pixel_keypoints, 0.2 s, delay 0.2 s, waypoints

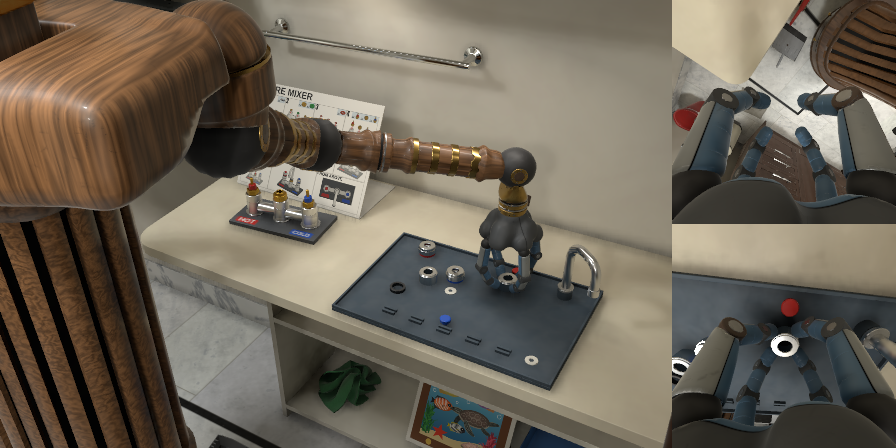R 384 121 1677, 6 84 54, 30 50 -81, 37, tips 0 -27 179, 28 0 178, 0 30 179, -28 0 179. L -482 -106 1683, 6 84 54, 77 30 -56, 60, tips 0 40 179, 39 0 179, 0 -40 179, -40 0 179. Base. Camera 1067, -6 -84 -54

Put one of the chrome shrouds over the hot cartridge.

R671507498664567495672582502t500506497i490500495m500489495r511500495 L274356500296434501277422499i500500500m500500500r500500500 B500500500
